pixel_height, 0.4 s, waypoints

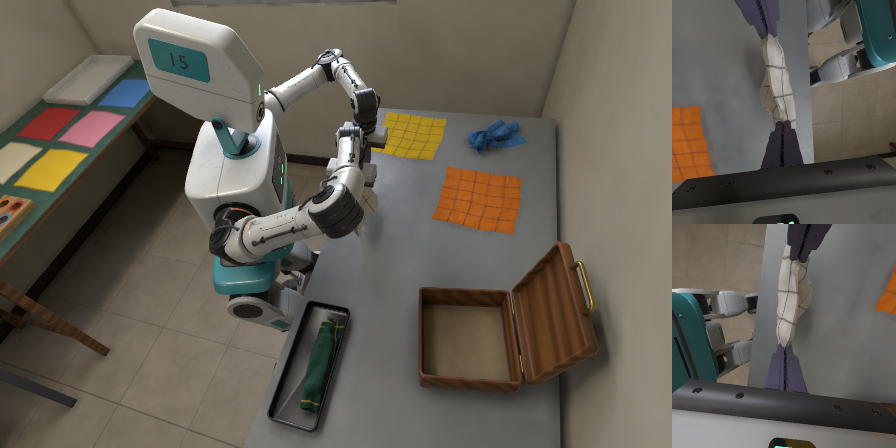R -79 896 784, -8 100 3, 96 8 -26, 2. L -38 897 935, -8 100 3, -96 -9 27, 2. Base. Camera 1052, -11 77 62, 99 15 0

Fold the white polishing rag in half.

R343217157501500503502 L355178157500500503498 B500500500
